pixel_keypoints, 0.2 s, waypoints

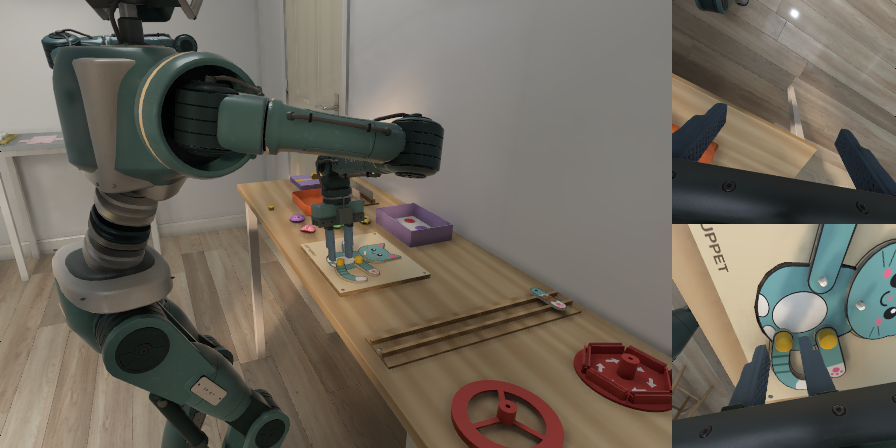R 10 69 997, 7 98 21, 90 -15 40, 30. L -430 -312 1317, -1 93 37, -64 -29 71, 110. Base. Camera 469, 1 -93 -37

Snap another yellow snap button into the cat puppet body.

R501447479494529479515523480 B500500500
